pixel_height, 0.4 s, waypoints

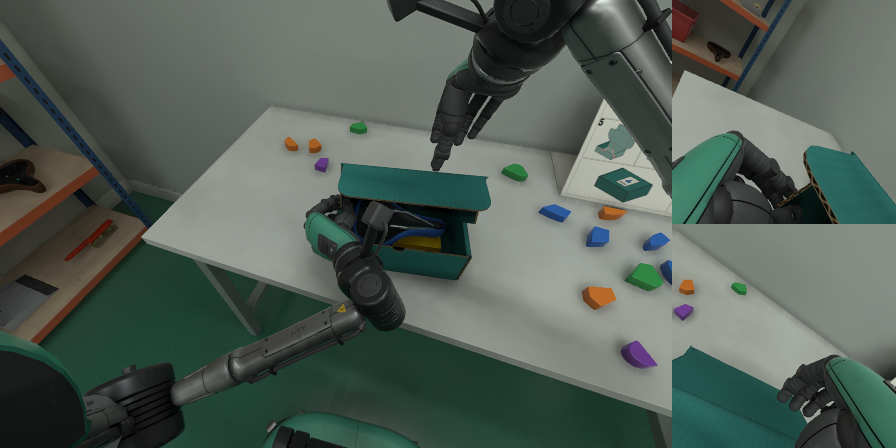R 139 240 339, -12 99 -5, 29 8 95, 54, tips 14 12 125, 21 81 126, 4 81 125, -13 82 122, -27 85 109. L -2 370 358, 28 31 91, 96 -2 -29, 0, tips 16 -39 124, 22 -52 126, 5 -52 124, -12 -47 121, -28 -49 109. Base. Head 13 43. Camera 509, -2 77 64, 100 3 0

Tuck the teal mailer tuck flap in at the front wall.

R384162237494486491521t500488500i500512500m500512500r500512500l500510497 L340202139500500500500t500501500i501500500m500499500r500500500l500499500 B500500500
